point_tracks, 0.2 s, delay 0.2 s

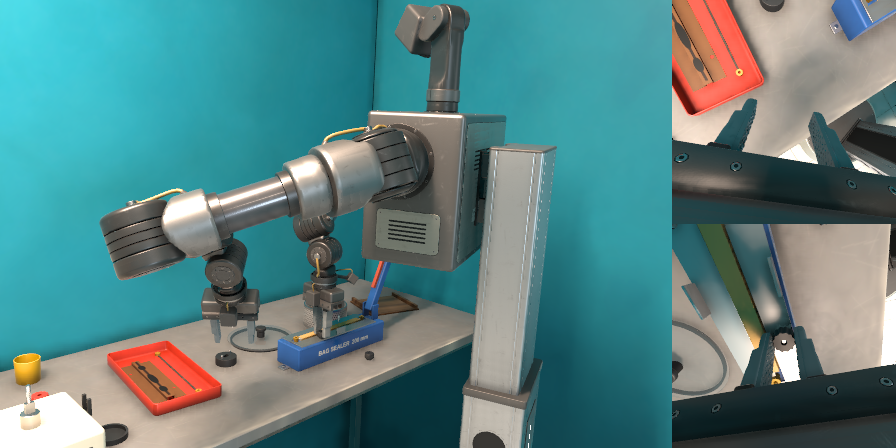R -36 276 1522, -4 98 20, 67 17 -72, 23. L -215 238 1247, -3 79 61, 100 3 2, 59. Base. Camera 656, 4 -98 -20
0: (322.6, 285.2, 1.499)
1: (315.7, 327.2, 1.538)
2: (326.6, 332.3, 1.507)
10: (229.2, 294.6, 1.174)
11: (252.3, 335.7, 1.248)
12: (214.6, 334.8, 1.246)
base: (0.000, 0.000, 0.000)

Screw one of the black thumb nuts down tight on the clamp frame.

0: (322.6, 285.3, 1.499)
1: (314.2, 326.6, 1.543)
2: (328.0, 333.1, 1.502)
10: (229.1, 294.6, 1.174)
11: (252.2, 335.7, 1.248)
12: (214.6, 334.8, 1.246)
